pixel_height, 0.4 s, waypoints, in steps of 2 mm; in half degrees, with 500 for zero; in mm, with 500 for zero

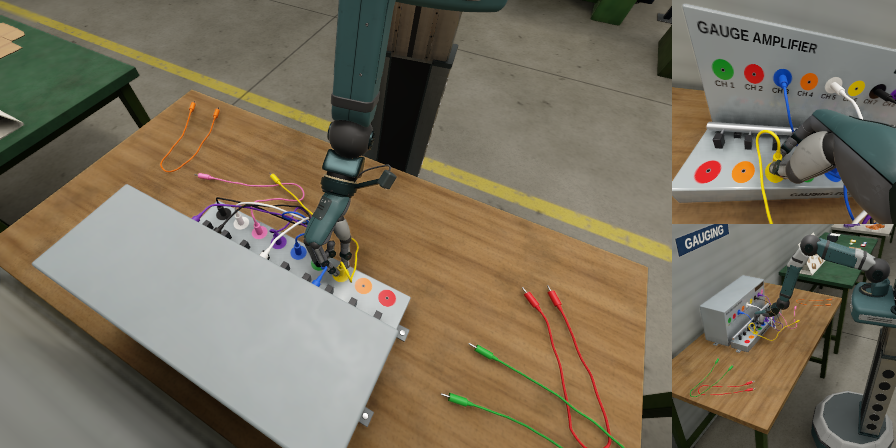R 2 547 267, 30 86 -40, -80 0 -60, 0, tips 15 36 125, 16 58 126, 7 44 73. Camera 1447, -1 83 55, 100 1 0

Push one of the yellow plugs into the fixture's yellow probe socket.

R339265447t505536482i507466482m500500496
